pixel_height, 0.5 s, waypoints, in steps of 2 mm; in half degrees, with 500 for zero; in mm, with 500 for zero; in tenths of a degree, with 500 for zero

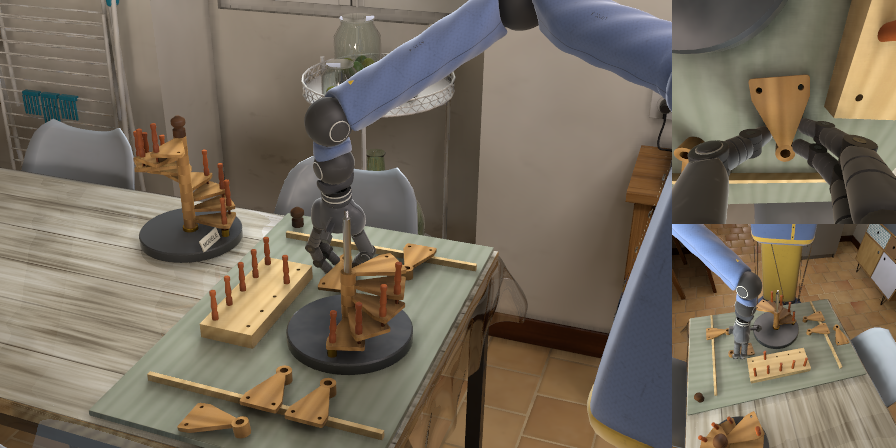R -16 944 1633, 3 97 25, -92 -7 38, 29, tips 0 -27 178, 15 27 179, -15 22 179. Base. Camera 1735, -1 46 89, 100 3 0

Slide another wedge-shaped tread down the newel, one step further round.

R341256403500499500484t500508497i500493497m500498498 B500500500
